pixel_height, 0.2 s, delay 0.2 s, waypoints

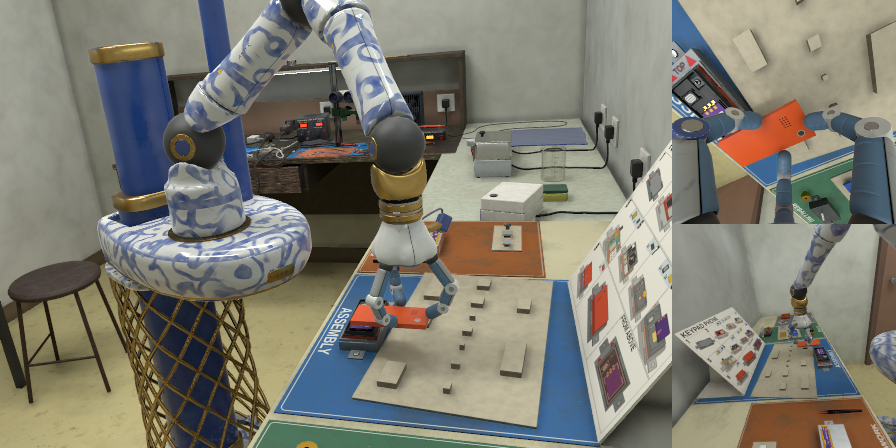R 66 408 759, 0 100 0, 21 0 -98, 52, tips 0 -35 136, 29 16 136, -30 18 137. Base. Camera 474, -3 32 95, 100 10 0

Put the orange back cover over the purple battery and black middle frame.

R390303063500422501497t500501500i499500500m502498499 B500501500
